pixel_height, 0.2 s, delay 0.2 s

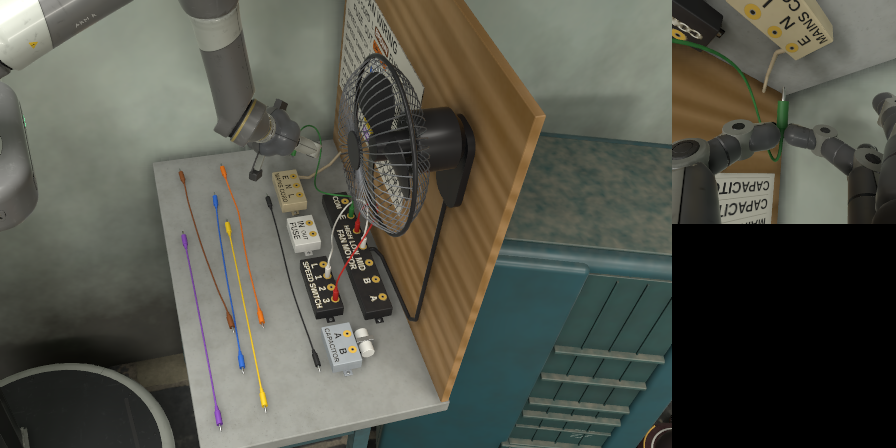R -14 1078 1246, 35 71 61, -88 3 48, 3, tips 0 -16 158, 30 95 176, 0 10 161, -30 95 177. Base. Camera 1211, 5 73 68, 100 -7 0

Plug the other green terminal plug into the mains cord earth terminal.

R295152085507501500497t500515490i500499500m500476483r500500500 B500500500
